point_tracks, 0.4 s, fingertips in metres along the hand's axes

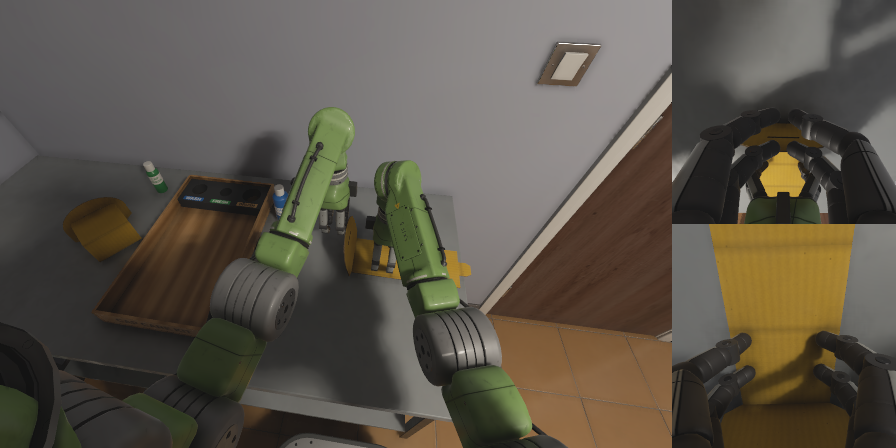R 121 80 796, 0 65 76, -17 75 -64, 60, tips 18 -38 147, 18 38 147, -18 38 147, -18 -38 146. L -1 1 734, 3 65 76, 17 -75 64, 7, tips 18 11 146, 18 -12 147, -18 -11 147, -18 11 146. Base. Camera 674, 0 -65 -76
0: (388.1, 223.7, 0.704)
1: (383.0, 241.5, 0.821)
2: (380.8, 266.8, 0.770)
3 thumb: (0.018, -0.038, 0.147)
4 index: (0.018, 0.038, 0.147)
5 middle: (-0.018, 0.038, 0.147)
6 ring: (-0.018, -0.038, 0.146)
10: (332.7, 185.9, 0.644)
11: (335.7, 219.2, 0.743)
12: (333.7, 227.6, 0.726)
13 thumb: (0.018, 0.011, 0.146)
14 index: (0.018, -0.012, 0.147)
15 middle: (-0.018, -0.011, 0.147)
16 ring: (-0.018, 0.011, 0.146)
base: (0.000, 0.000, 0.000)

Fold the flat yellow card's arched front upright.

0: (399.2, 218.8, 0.685)
1: (392.5, 237.8, 0.802)
2: (390.8, 263.3, 0.751)
6 ring: (-0.018, -0.038, 0.147)
10: (333.0, 185.9, 0.645)
11: (335.8, 219.2, 0.744)
12: (333.9, 227.6, 0.727)
14 index: (0.018, -0.012, 0.146)
15 middle: (-0.018, -0.012, 0.147)
16 ring: (-0.018, 0.011, 0.147)
